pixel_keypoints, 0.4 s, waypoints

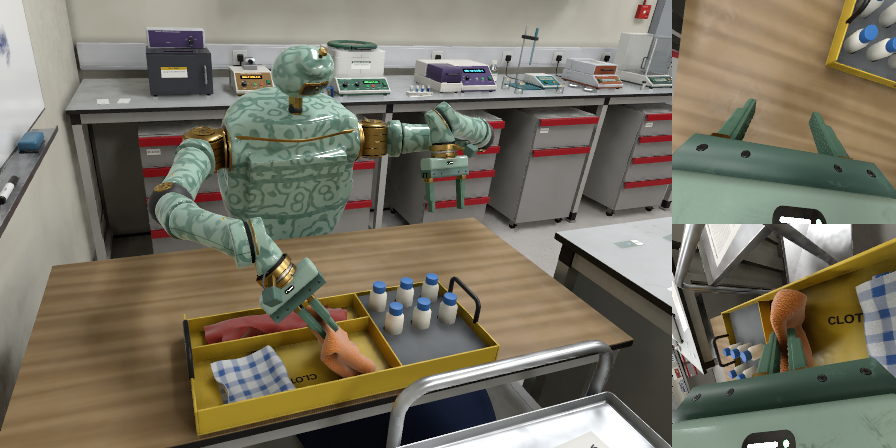R -15 185 881, 63 74 23, -76 65 -2, 11. L 276 -46 1243, 7 99 14, -93 12 -36, 75. Base. Camera 1462, 5 -90 -44

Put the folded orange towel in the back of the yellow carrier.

R444585500492651501481665500 L606400500 B500500500
